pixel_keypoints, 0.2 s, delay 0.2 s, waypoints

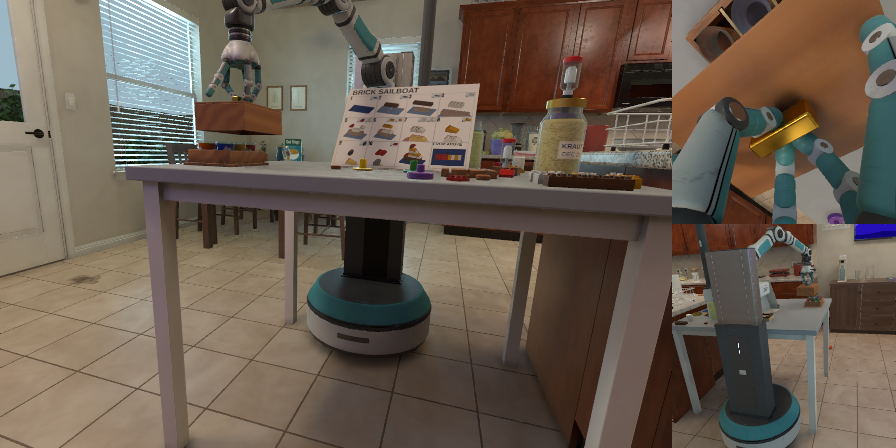R -265 -349 962, -3 98 21, 96 9 -28, 13, tips 0 -16 145, 89 -29 145, 7 12 145, -7 12 145, -100 -32 140. Base. Camera 888, 3 -98 -21

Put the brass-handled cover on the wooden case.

R390255537389320534395320538t500527480i500499499m493477485r507476484l500500500 B500500500
